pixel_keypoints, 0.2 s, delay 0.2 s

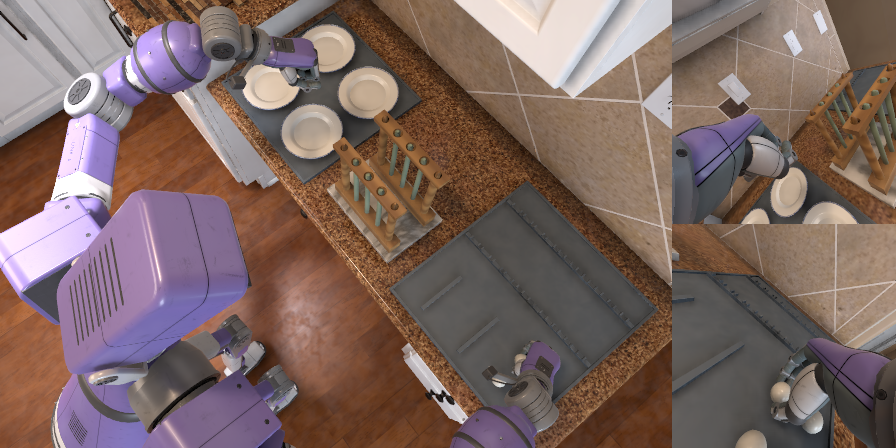R 419 306 1030, 6 33 94, 68 -70 21, 25, tips 15 25 124, 23 66 126, 7 64 125, -10 40 66. L -55 -295 970, 23 28 93, -95 28 16, 0, tips 35 -65 102, 21 -42 63, 6 -40 64, -10 -38 59. Base. Camera 1118, -5 -33 -94

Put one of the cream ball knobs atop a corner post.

R705697493682708495689694492t500508499i500496499m500498499r500500497 Lt500499500i500500500m499501501r500500501 B500500500
